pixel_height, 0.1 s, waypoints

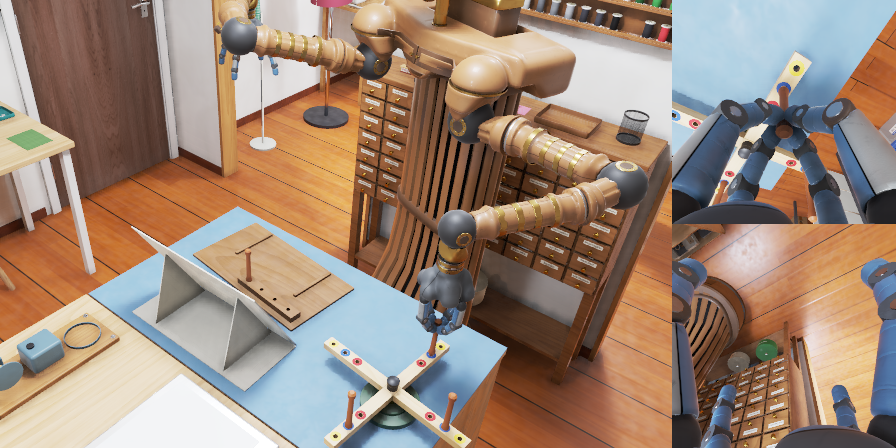R -278 882 2222, -1 100 0, 34 1 94, 195, tips 0 -110 179, 109 0 179, 0 109 179, -109 0 179. L 298 1040 1064, 0 100 0, 85 0 53, 6, tips 0 14 177, 14 1 177, 0 -12 176, -12 0 177. Base. Camera 1204, 3 58 81, 100 -5 0

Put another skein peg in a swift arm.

R247065323500500500500 L436326158500500500494t500489493i482499489m500517489r518501489 B500500499
